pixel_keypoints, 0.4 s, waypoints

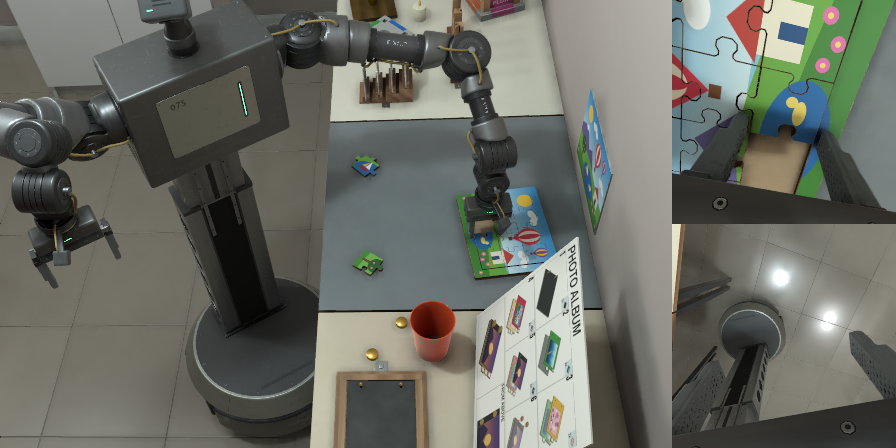R -458 76 1447, 8 62 78, -87 43 -25, 110. L 383 19 2043, 8 62 78, -99 11 1, 62. Base. Camera 2557, -8 -62 -78

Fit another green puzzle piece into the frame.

R227500500 L650461498632509498661504498 B500500499
